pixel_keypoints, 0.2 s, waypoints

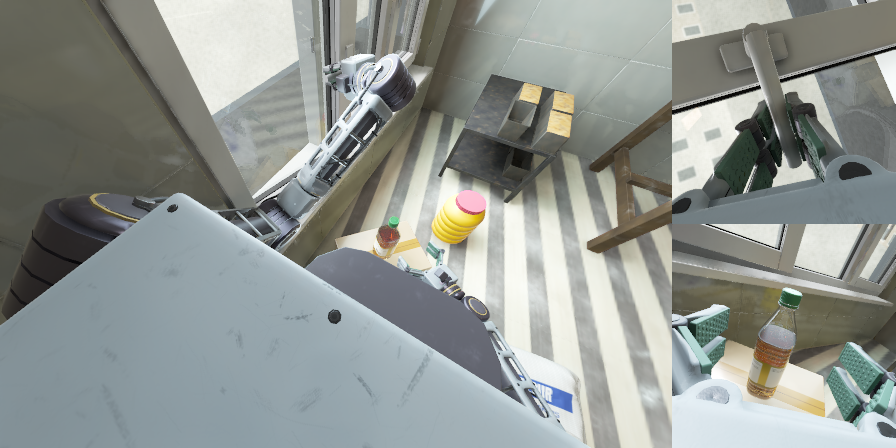R 264 97 759, -44 -65 62, 90 -38 23, 112. L -2 -398 594, -48 -55 68, 20 69 69, 16. Camera 1206, 0 -53 -85

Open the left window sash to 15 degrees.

R602585498561553500591531497 L524281473501281469499267487
